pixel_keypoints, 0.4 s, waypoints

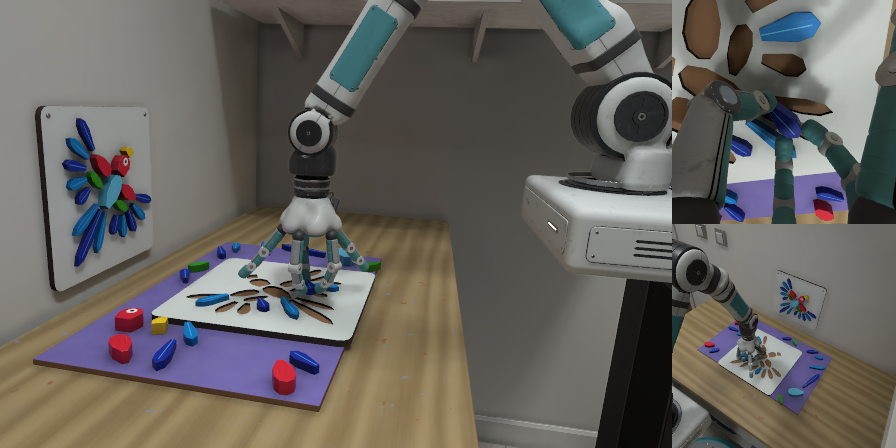R -47 98 860, -4 97 22, 25 23 -94, 33, tips 0 -25 146, 109 -35 132, 15 20 147, -14 20 147, -106 -34 135. Base. Camera 350, 5 -97 -23

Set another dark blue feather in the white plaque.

R482483544470575531489586557t500501500i500500500m499499499r501499500l496499496 B500500500
